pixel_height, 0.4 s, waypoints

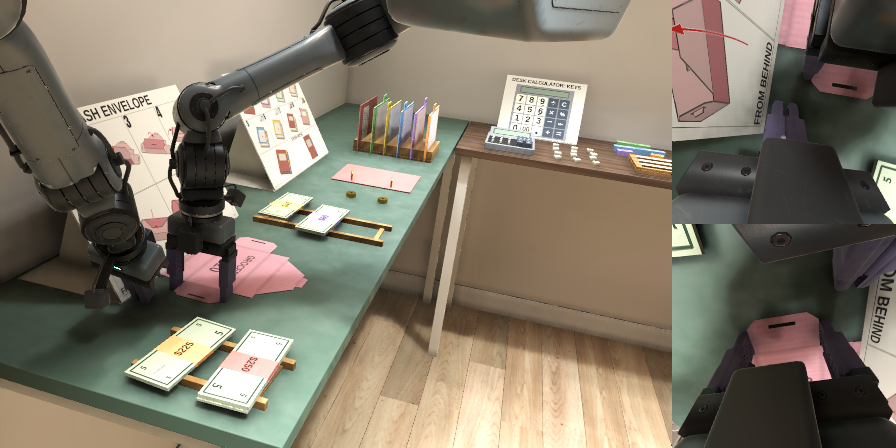R -177 477 879, 0 100 0, -96 0 29, 79. L -258 469 836, 3 84 54, 95 14 -28, 5. Base. Camera 489, 3 37 93, 100 -9 0

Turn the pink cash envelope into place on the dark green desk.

R201287010500500500490 L142291019500500500503 B500500500
